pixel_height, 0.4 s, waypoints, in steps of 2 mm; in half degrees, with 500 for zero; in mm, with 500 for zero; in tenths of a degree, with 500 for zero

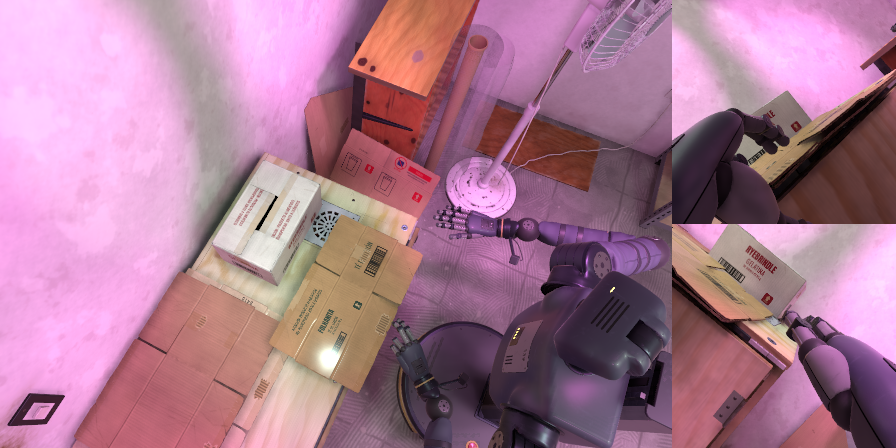R 381 1368 526, -58 81 11, -79 -59 15, 29, tips 55 104 74, 27 143 97, 4 153 102, -18 145 98, -40 123 85. L 191 1354 203, -38 64 67, 26 77 -58, 77, tips 15 0 124, 23 -92 126, 6 -92 125, -10 -41 66, -21 -39 60. Base. Camera 2161, 0 93 38, 100 0 0

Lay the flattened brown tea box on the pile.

R452233397500500500499t500500500i500500500m500500500r500500500l500501500 L404331407512466515465t500482500i500517500m500520500r500501500l501500500 B500500500
